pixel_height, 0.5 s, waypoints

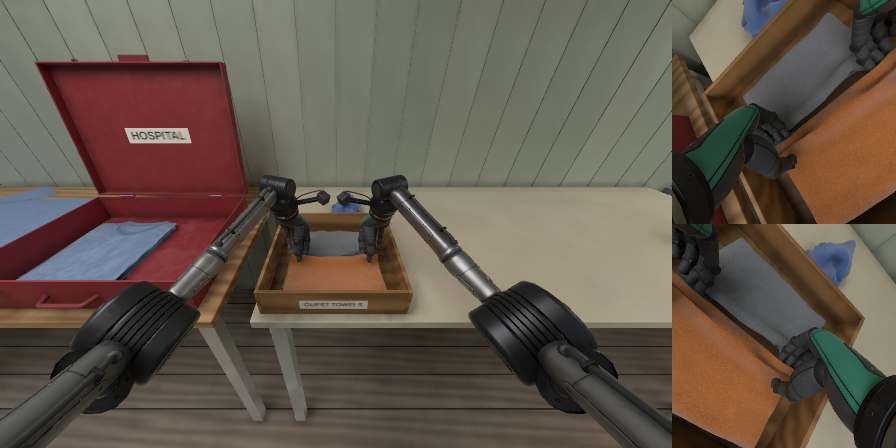R 89 432 485, -2 93 -37, -13 37 92, 30, tips 15 24 124, 21 69 125, 4 69 125, -13 70 122, -27 72 109. L -99 432 486, 2 93 -38, -13 -37 -92, 31, tips 15 -24 124, 21 -69 125, 4 -70 125, -13 -70 121, -28 -72 110. Base. Head 0 25. Camera 489, 0 56 83, 100 0 0

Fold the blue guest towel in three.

R385206206559500508519t500491500i500509500m500509500r500509500l500509500 L281206206559500492519t500509500i500491500m500491500r500490500l500491500 B500500500 E500500
